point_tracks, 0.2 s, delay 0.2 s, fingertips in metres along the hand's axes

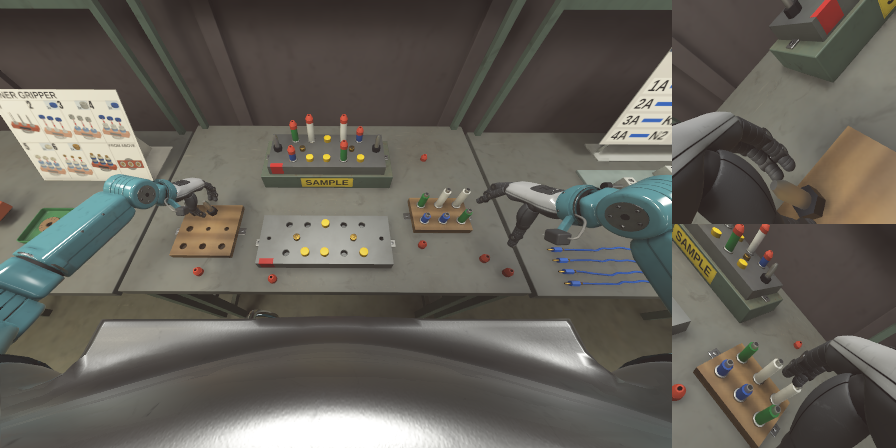R 367 -10 509, 0 50 87, -20 -85 49, 96, tips 15 -12 123, 23 106 124, 6 106 125. L -402 -57 699, 0 50 86, -18 85 -49, 47, tips 15 -16 124, 24 -78 125, 7 -78 125. Base. Head 0 60. Camera 636, 0 -50 -87
0: (538.3, 184.0, 0.405)
1: (511.8, 241.1, 0.480)
2: (483.2, 198.1, 0.537)
3 thumb: (0.015, -0.012, 0.123)
4 index: (0.023, 0.106, 0.124)
5 middle: (0.006, 0.106, 0.125)
10: (183.8, 178.7, 0.596)
11: (201.2, 213.5, 0.683)
12: (211.2, 196.1, 0.716)
13 thumb: (0.015, -0.016, 0.124)
14 index: (0.024, -0.078, 0.125)
15 middle: (0.007, -0.078, 0.125)
base: (0.000, 0.000, 0.000)
head: (-0.001, 1.046)

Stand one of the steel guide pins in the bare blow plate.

0: (538.2, 184.2, 0.405)
1: (511.6, 241.2, 0.480)
2: (483.1, 198.2, 0.537)
10: (185.5, 180.2, 0.602)
11: (203.5, 212.7, 0.693)
12: (211.4, 198.9, 0.719)
13 thumb: (0.015, -0.025, 0.124)
14 index: (0.024, -0.070, 0.125)
15 middle: (0.007, -0.070, 0.125)
